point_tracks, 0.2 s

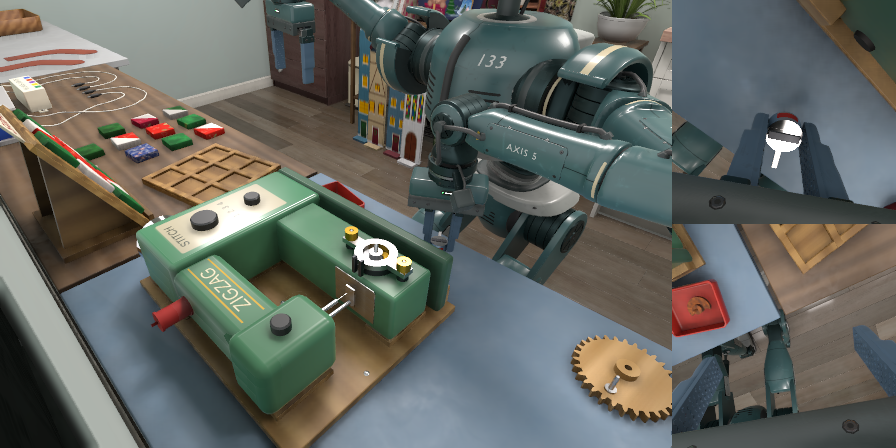R -84 -307 832, 1 81 58, -53 -49 69, 110. L 170 28 690, 1 81 58, -96 -15 23, 27. Base. Camera 471, -1 -81 -58
0: (287.7, 0.4, 0.762)
1: (308.3, 76.4, 0.787)
2: (278.3, 61.0, 0.877)
10: (448.9, 176.1, 0.620)
11: (423.8, 237.8, 0.695)
12: (452.7, 242.4, 0.685)
base: (0.000, 0.000, 0.000)

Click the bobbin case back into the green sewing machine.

10: (451.7, 149.7, 0.592)
11: (434.0, 219.8, 0.661)
12: (446.3, 218.6, 0.663)
